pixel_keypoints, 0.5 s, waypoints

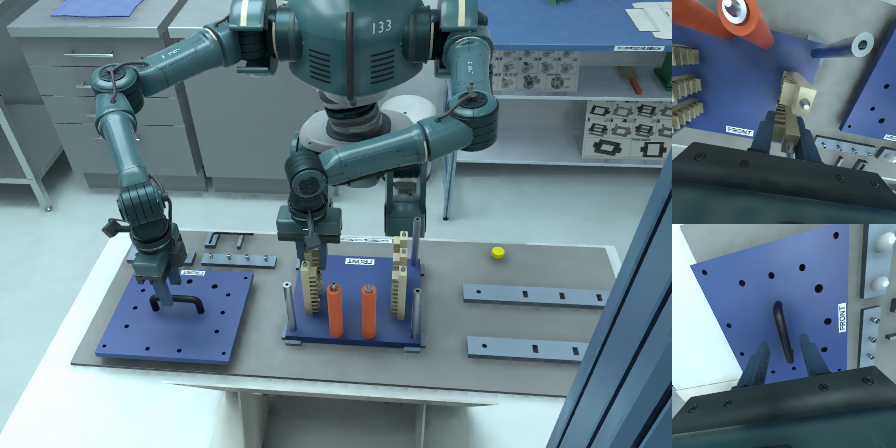R -308 122 1084, 4 74 67, 9 -67 74, 42. L -43 72 1099, 4 74 67, -99 -5 10, 26. Base. Camera 901, -4 -74 -67

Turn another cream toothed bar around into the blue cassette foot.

R319527500 L472484501460554502493557500 B500500500
